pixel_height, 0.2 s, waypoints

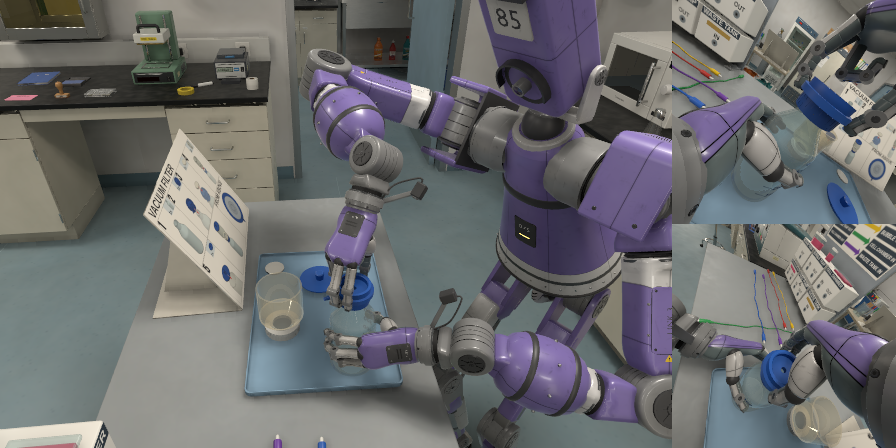R 30 524 584, 1 100 0, -48 0 -87, 63, tips 14 9 124, 24 86 126, 6 86 125, -10 42 56. L 26 619 588, -53 34 77, 82 0 57, 77, tips 15 0 124, 21 -92 125, 4 -93 125, -13 -93 122. Base. Camera 712, 0 56 83, 100 0 0

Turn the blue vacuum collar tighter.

R353288187500555500485t504532494i498483499m499484497r500500500 L349325093500500500485t500467498i499518500m500510500r500505500 B500500500
